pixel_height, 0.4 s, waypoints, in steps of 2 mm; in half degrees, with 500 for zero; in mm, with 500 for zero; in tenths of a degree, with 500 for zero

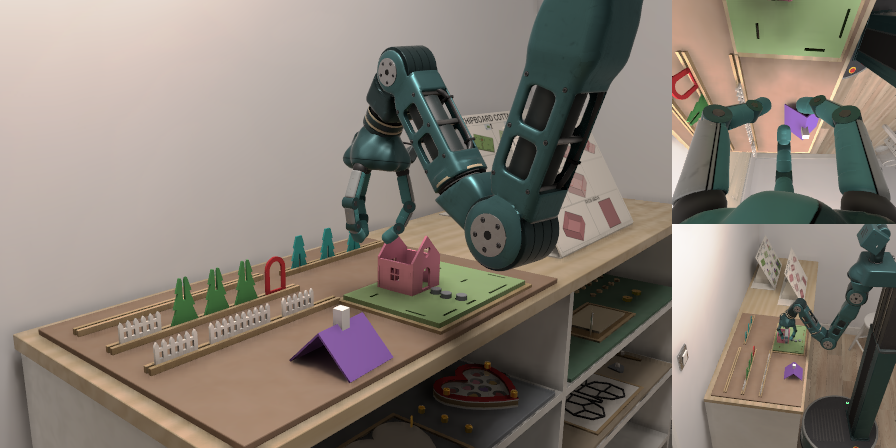R 50 241 970, -9 99 -13, 36 -9 -93, 36, tips 0 -26 152, 22 13 153, -23 13 153. Base. Camera 1193, 0 23 97, 100 1 0

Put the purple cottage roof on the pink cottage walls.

R345269466517449501500t500501501i500500500m500500500 B500500500
